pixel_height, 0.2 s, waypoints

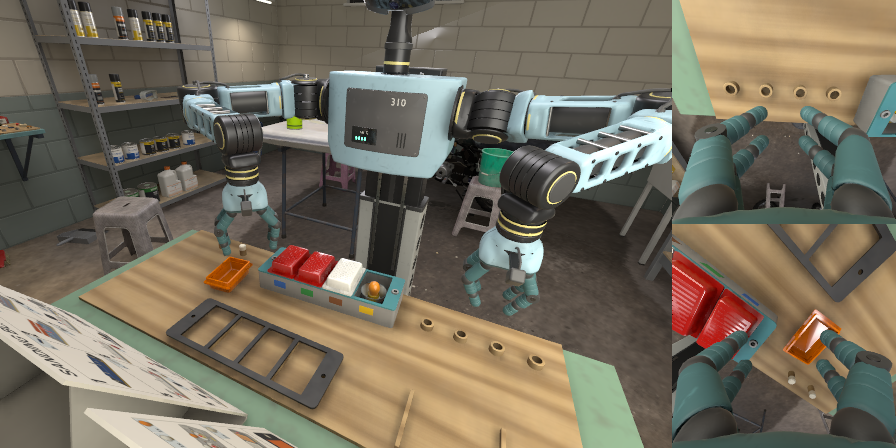R -166 345 564, 0 100 0, -95 0 -30, 75, tips 19 -45 131, 19 46 131, -19 46 131, -19 -46 131. L 279 345 416, 5 99 11, -92 0 39, 33, tips 19 25 131, 19 -25 131, -19 -25 131, -19 25 131. Base. Camera 464, 2 47 89, 100 -4 0

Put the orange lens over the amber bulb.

R238240116499532500499t500500500i500500501m500500501r500500500 L492295119500500500501i500500500m500500500 B500500500
